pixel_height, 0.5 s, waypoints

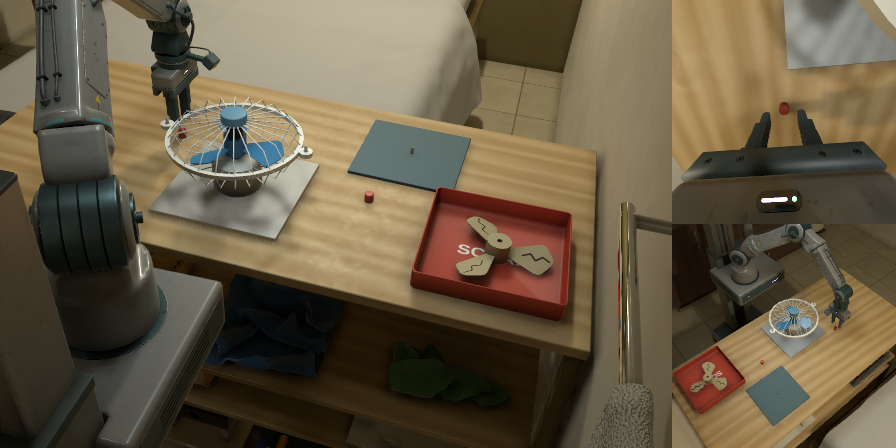R -295 765 1284, 1 100 1, -29 1 -96, 38. Base. Camera 816, 3 63 78, 100 -4 0

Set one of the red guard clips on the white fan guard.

R181129017500500501500 B500500500
